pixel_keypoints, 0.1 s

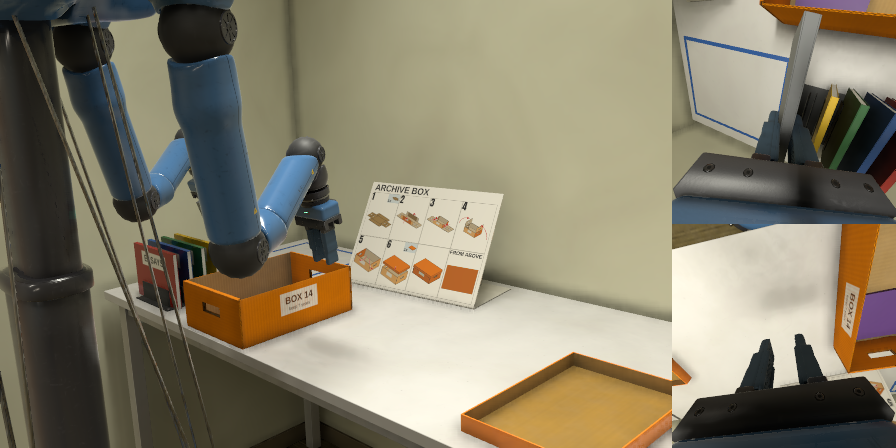R -23 68 1537, 17 93 33, -68 -13 72, 30. L -310 -29 1972, 31 84 45, -67 52 -53, 16. Base. Camera 617, -5 -97 -22

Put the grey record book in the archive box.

R478467500496549500481543500 L375427470395482479400475473 B500500500
